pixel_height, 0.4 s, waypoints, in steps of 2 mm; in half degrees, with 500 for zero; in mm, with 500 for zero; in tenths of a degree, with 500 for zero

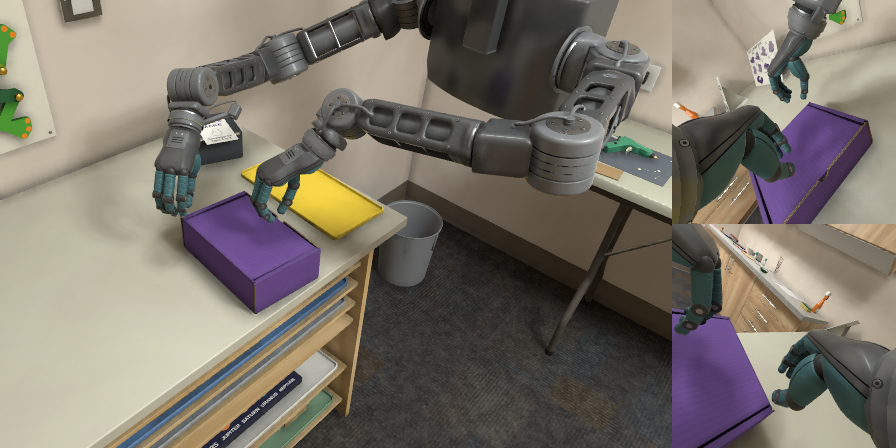R -232 637 845, -2 97 -22, -12 -22 -97, 27, tips 15 26 124, 21 68 125, 4 68 125, -13 68 122. L -68 630 845, -11 99 -5, 91 12 40, 14, tips 15 -31 124, 21 -61 125, 4 -61 125, -12 -61 122. Base. Camera 1577, 5 61 79, 100 -8 0

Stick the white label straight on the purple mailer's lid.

R196190470474539513501t500500500i500500500m500501500r500501500 L275214475501526497486t501486496i500509497m501505498r500502500 B500500500
